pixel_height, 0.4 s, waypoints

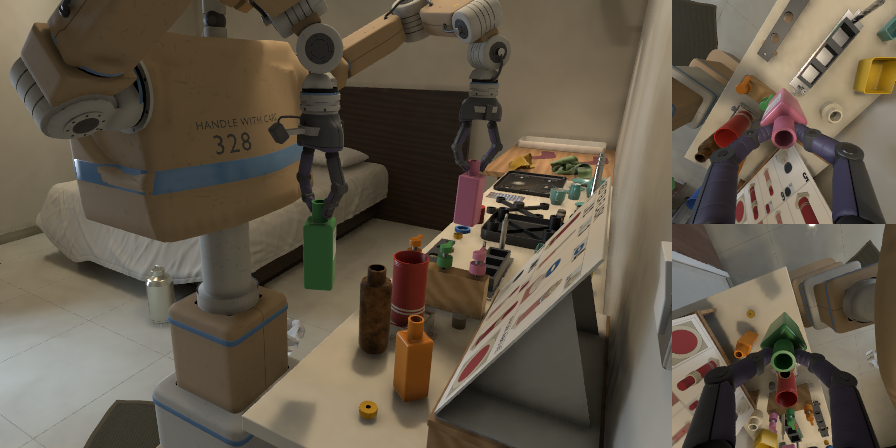R -22 217 698, 0 100 0, -62 0 79, 19, tips 0 -19 145, 0 17 145. L 310 211 1003, -1 100 -1, 98 1 17, 19, tips 0 18 145, 0 -17 145. Base. Camera 544, 0 33 94, 100 -1 0

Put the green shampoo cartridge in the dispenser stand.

R320201335500500500485t500520491i500472486 L495177290501493499485t500481492i500528487 B500500500
